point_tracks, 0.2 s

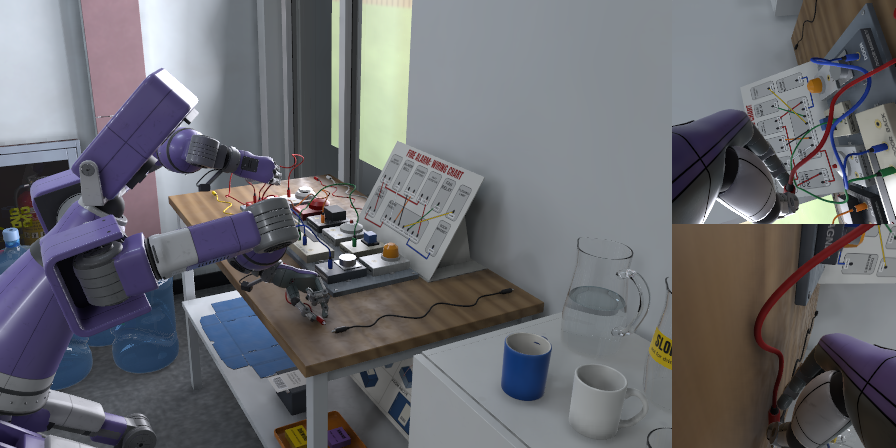R -42 208 1507, 44 74 -51, 86 -18 48, 6, tips 15 31 124, 15 62 125, 7 43 74, -10 40 66. L -168 -111 1717, 28 18 94, -95 -12 30, 0, tips 14 -37 124, 16 -59 126, 7 -44 67, -10 -42 59. Base. Camera 1552, 1 -93 -36
0: (295.6, 272.7, 1.568)
1: (311.9, 314.8, 1.500)
2: (321.9, 312.0, 1.513)
3: (0.015, 0.031, 0.124)
4: (0.015, 0.062, 0.125)
5: (0.007, 0.043, 0.074)
6: (-0.010, 0.040, 0.066)
10: (252.7, 169.0, 1.604)
11: (267.4, 180.2, 1.720)
12: (274.4, 181.0, 1.714)
13: (0.014, -0.037, 0.124)
14: (0.016, -0.059, 0.126)
15: (0.007, -0.044, 0.067)
16: (-0.010, -0.042, 0.059)
base: (0.000, 0.000, 0.000)

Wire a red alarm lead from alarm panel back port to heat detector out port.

0: (295.6, 274.7, 1.568)
1: (311.8, 317.0, 1.501)
2: (321.9, 314.1, 1.514)
4: (0.015, 0.063, 0.125)
6: (-0.010, 0.041, 0.066)
10: (252.6, 169.1, 1.604)
11: (267.4, 180.4, 1.720)
12: (274.4, 181.1, 1.714)
13: (0.014, -0.041, 0.122)
14: (0.016, -0.055, 0.124)
15: (0.007, -0.044, 0.066)
